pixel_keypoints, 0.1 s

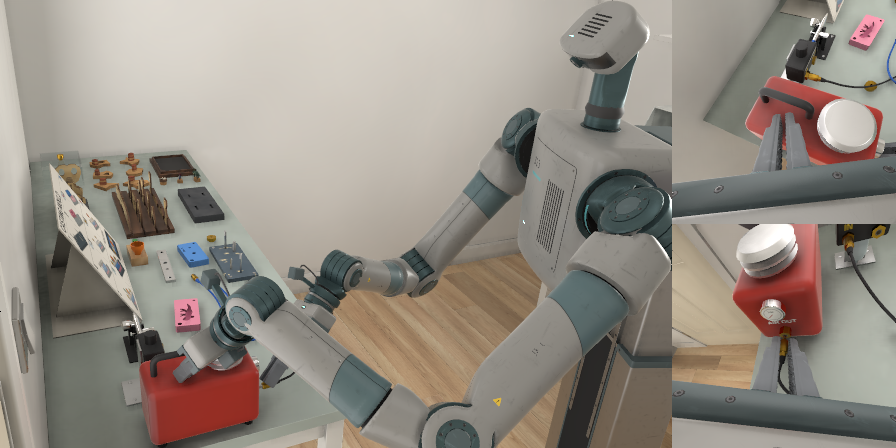R -130 301 1237, -55 80 -25, -41 1 91, 12. L -264 257 1105, -56 53 64, 57 -31 76, 6. Base. Camera 847, 6 -91 -41

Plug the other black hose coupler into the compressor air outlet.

R462654497429732501425729492 L378686506356721507342735504 B500500500
